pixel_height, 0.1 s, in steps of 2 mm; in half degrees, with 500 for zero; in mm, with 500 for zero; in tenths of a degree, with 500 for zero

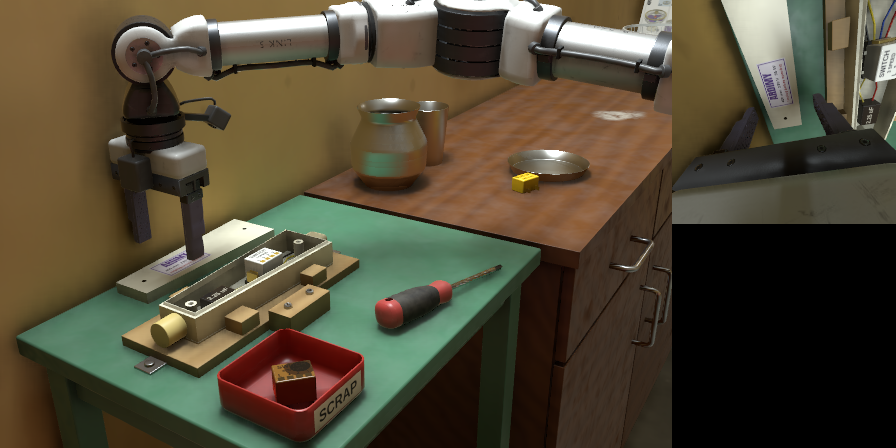R -211 344 787, -1 100 2, 83 2 -56, 78. Base. Camera 1179, -1 39 92, 100 3 0

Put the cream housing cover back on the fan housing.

R170224423498500498500 B500500500
